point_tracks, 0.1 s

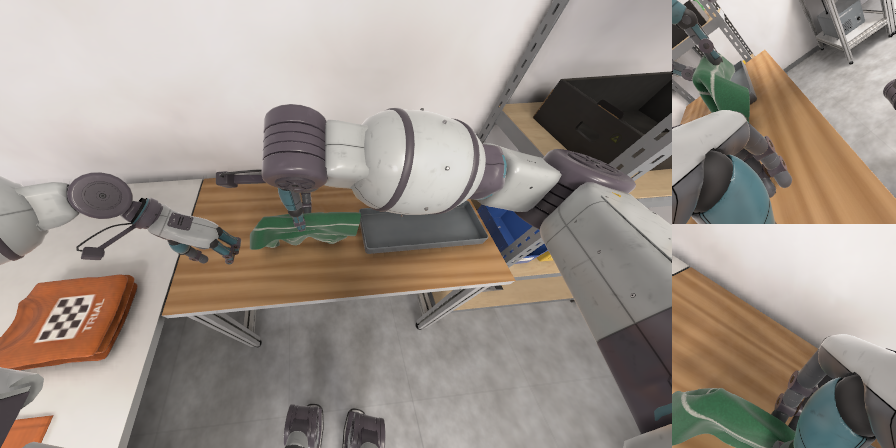R -81 -20 534, 0 69 72, -9 -72 69, 17, tips 20 33 154, 31 69 155, 6 71 156. L -309 85 603, 0 57 82, -100 6 -4, 44, tips 21 -26 154, 30 -90 155, 6 -90 154. Camera 1433, 0 -57 -82
0: (292.2, 168.8, 0.447)
1: (299.1, 219.8, 0.522)
2: (299.4, 208.6, 0.547)
3: (0.020, 0.033, 0.154)
4: (0.031, 0.069, 0.155)
5: (0.006, 0.071, 0.156)
10: (190.7, 230.9, 0.504)
11: (201.7, 257.0, 0.602)
12: (227.2, 255.3, 0.604)
13: (0.021, -0.026, 0.154)
14: (0.030, -0.090, 0.155)
15: (0.006, -0.090, 0.154)

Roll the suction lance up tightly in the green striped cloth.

0: (289.6, 175.8, 0.405)
1: (297.7, 229.5, 0.480)
2: (298.0, 222.3, 0.496)
3: (0.024, 0.065, 0.144)
4: (0.029, 0.051, 0.147)
5: (0.006, 0.060, 0.151)
10: (190.7, 230.9, 0.504)
11: (201.7, 257.0, 0.602)
12: (227.0, 255.3, 0.604)
14: (0.030, -0.091, 0.155)
15: (0.005, -0.090, 0.154)
